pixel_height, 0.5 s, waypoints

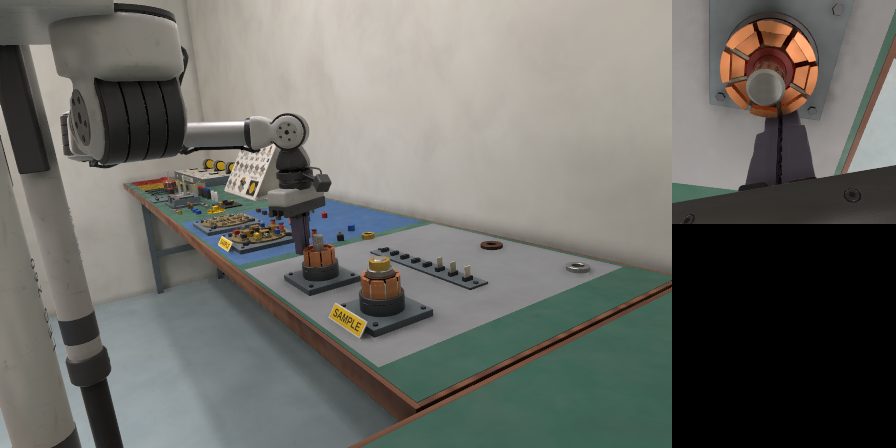R -86 242 855, 0 100 0, -60 0 -80, 1. Base. Camera 305, -2 23 97, 100 8 0

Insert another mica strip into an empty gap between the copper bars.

R302246064500500500511 B500500500
